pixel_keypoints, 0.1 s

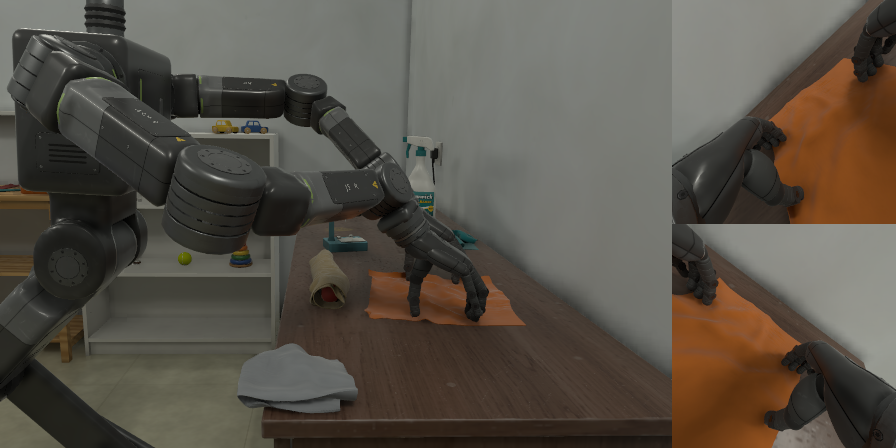R 173 137 875, 0 97 23, 100 0 0, 72, tips 14 2 124, 21 90 126, 4 89 125, -13 91 121, -27 92 108. L 190 102 1064, 0 99 13, -99 -3 16, 72, tips 15 -3 124, 21 -90 126, 4 -90 125, -13 -91 121, -28 -92 108. Base. Camera 1108, 1 -98 -18

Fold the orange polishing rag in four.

R608523501578629501631630501t502502501i500500500m501502501r500500500l500501500 L597489501570577501620581501t500499500i500500500m501498501r500500500l500500500
